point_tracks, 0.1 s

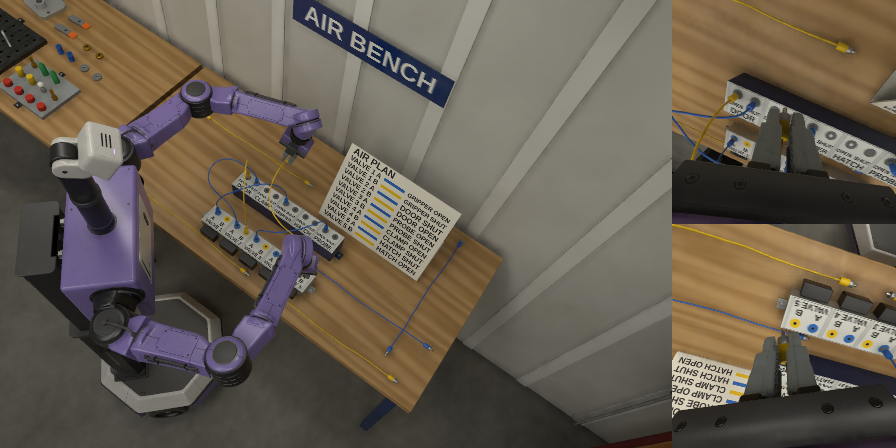R -94 144 1573, 3 37 93, -99 -14 9, 13. L -157 -217 1756, -35 43 83, 84 54 8, 13. Base. Camera 1657, 11 -47 -87
0: (299.3, 259.5, 1.462)
1: (308.6, 272.6, 1.572)
2: (297.8, 271.0, 1.574)
10: (298.0, 136.8, 1.656)
11: (291.5, 160.1, 1.757)
12: (283.2, 154.7, 1.755)
base: (0.000, 0.000, 0.000)

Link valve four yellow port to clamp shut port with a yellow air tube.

0: (287.2, 263.5, 1.484)
1: (296.4, 269.7, 1.600)
2: (290.0, 268.0, 1.602)
10: (299.0, 138.5, 1.685)
11: (288.4, 163.9, 1.774)
12: (283.7, 160.2, 1.774)
base: (0.000, 0.000, 0.001)
